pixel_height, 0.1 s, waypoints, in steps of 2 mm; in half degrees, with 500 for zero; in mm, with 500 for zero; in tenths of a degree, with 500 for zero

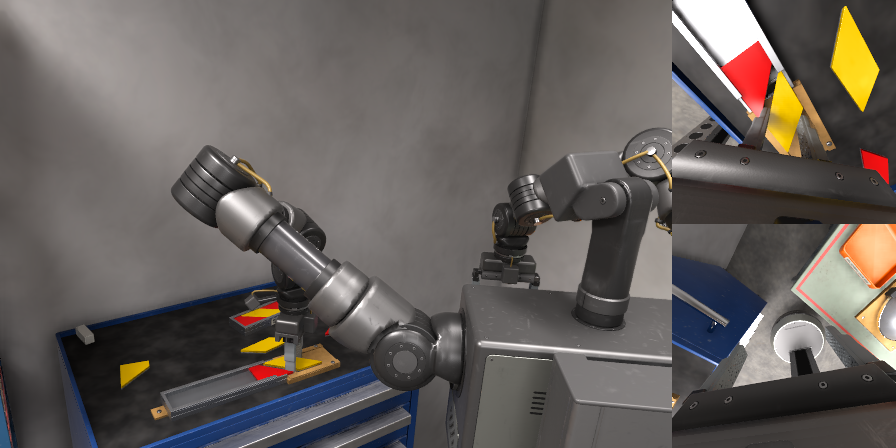R 392 602 1131, 0 100 0, 99 0 -11, 110. L -64 672 1003, 0 100 0, 21 0 98, 38. Base. Camera 1657, 1 35 94, 100 -3 0

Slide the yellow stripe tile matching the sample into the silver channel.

R500305528 L293359492500499500506 B500500500
